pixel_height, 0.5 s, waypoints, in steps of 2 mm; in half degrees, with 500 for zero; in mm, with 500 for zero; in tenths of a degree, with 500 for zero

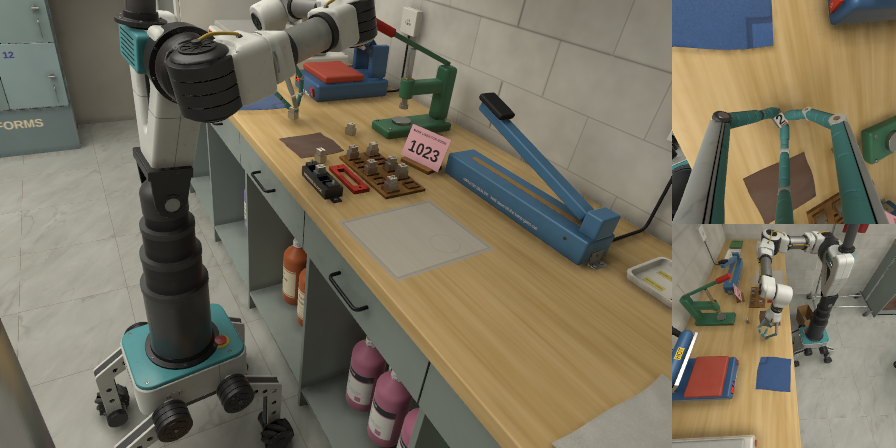R -87 512 1422, 26 93 27, 95 -19 -26, 13, tips 0 -16 199, 6 4 197, -14 9 199. Base. Camera 1424, 5 55 83, 100 -8 0

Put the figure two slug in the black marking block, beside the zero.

R298097480500532500487t500507498i498500500m506490497 B500501500
